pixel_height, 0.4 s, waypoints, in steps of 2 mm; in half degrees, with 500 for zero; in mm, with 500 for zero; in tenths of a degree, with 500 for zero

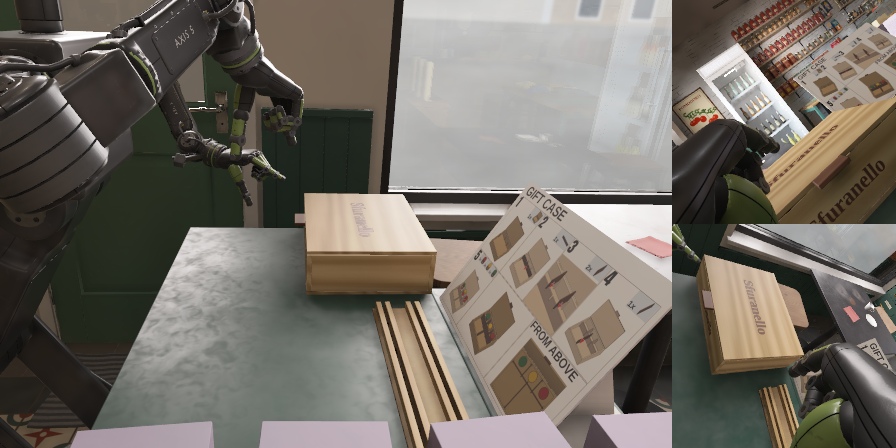R -99 186 746, 0 100 0, 61 0 79, 72, tips 15 -12 123, 15 105 123, 6 44 74, -10 40 66, -21 39 59. L -159 398 1159, 62 76 -22, -71 65 26, 72, tips 15 12 123, 16 -105 124, 6 -44 74, -10 -40 66, -22 -39 59. Base. Camera 1347, 1 38 92, 100 -4 0

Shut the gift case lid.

R264145580500501500500t500501500i500500500m500500500r500500500l500500500 L263187476500500501499t500500500i499500500m500500500r500500500l500500500 B500500500
